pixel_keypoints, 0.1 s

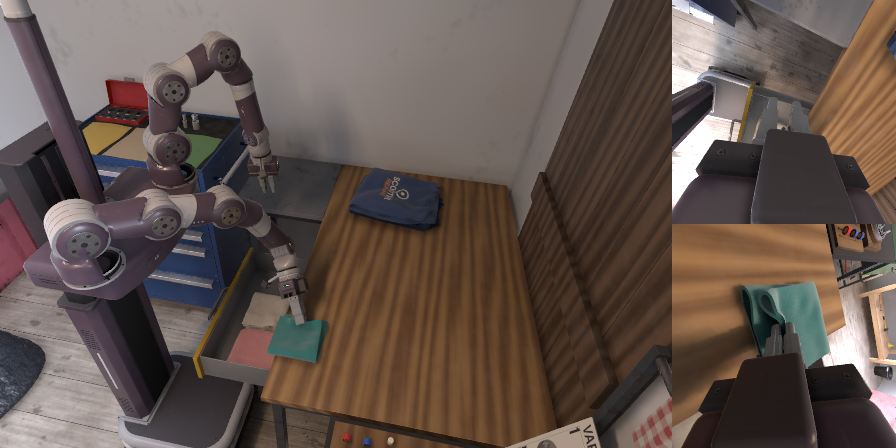R -104 284 1266, 27 96 -11, -24 -4 -97, 7. L -233 -126 1485, 7 68 73, 100 -4 -6, 20. Base. Camera 1865, 3 -77 -64

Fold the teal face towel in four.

R454583502467640504463643497 L426404500 B500500500
